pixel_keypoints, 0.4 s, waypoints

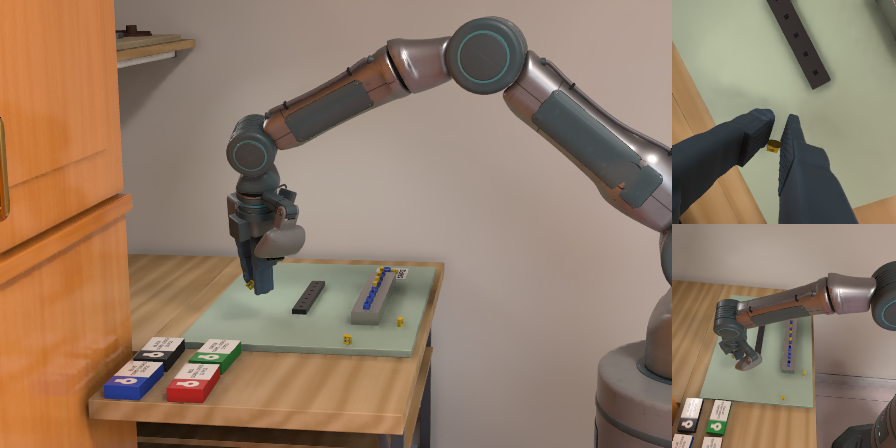R -120 97 1813, 2 87 49, 58 39 -72, 12. Base. Camera 536, -1 -98 -21

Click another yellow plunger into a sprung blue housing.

R451472530445580504446583502 B500500500
